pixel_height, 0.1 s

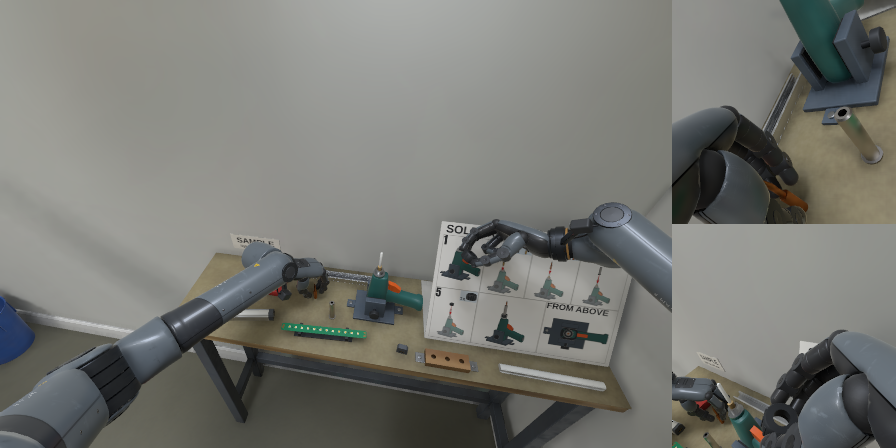R 285 445 444, -80 58 -15, -19 0 98, 23, tips 17 28 124, 25 67 125, 6 66 124, -14 43 56. L -61 675 531, 6 100 5, -82 8 -57, 17, tips 17 -30 123, 25 -65 125, 6 -64 124, -13 -40 67. Base. Camera 708, 0 63 78, 100 0 0

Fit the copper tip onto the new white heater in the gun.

R472254263500500500485t501515496i500492498m500492497r500500500 L313290031500500500501t500501500i500501500m500500500r500500500 B500500500
